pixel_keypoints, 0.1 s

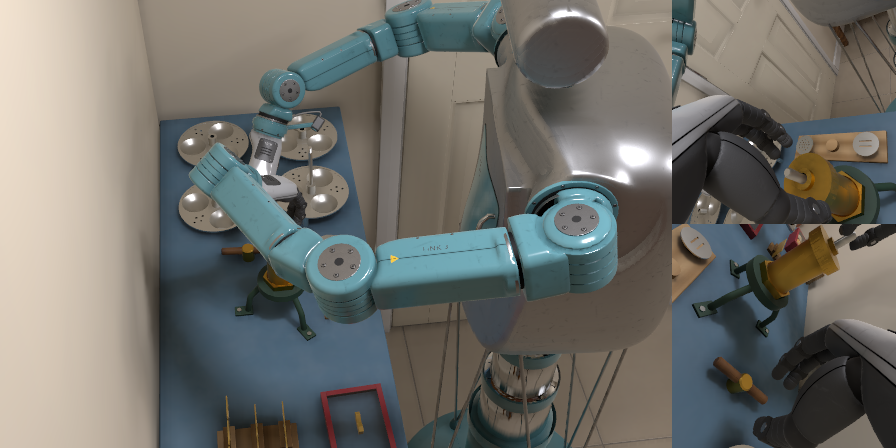R -154 -39 1828, -30 68 67, -12 67 -73, 40, tips 15 19 124, 24 74 125, 6 75 125. L -97 10 1631, -2 69 72, -65 54 -54, 63, tips 24 -7 125, 24 -86 125, 4 -85 126. Base. Camera 1386, 0 -70 -72

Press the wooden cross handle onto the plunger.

R428422493417475494416513493t500500500i500500500m500500500 L447441471427543471454490479t493503500i500497500m502496500 B500500500
